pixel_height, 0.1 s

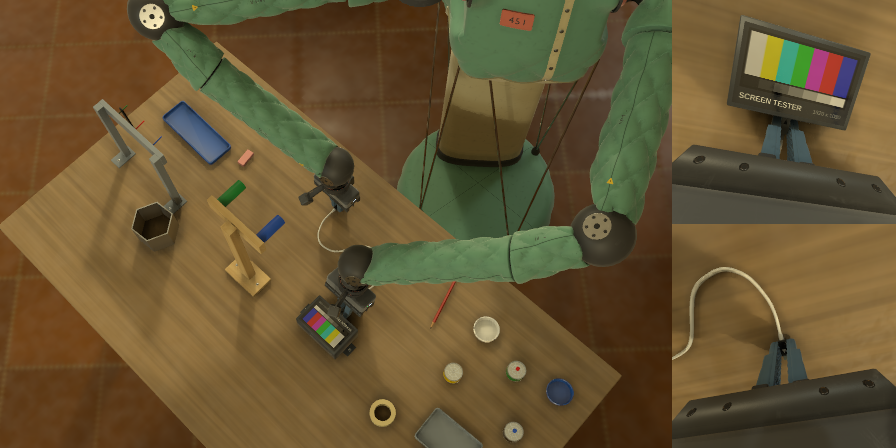R -71 1773 804, 0 100 0, -71 0 70, 10. L -57 1766 529, -18 97 -18, -73 0 69, 10. Camera 1787, -4 92 39, 100 4 0

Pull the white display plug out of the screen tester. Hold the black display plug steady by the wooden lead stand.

R337203014500500500490 L344308020500500500490
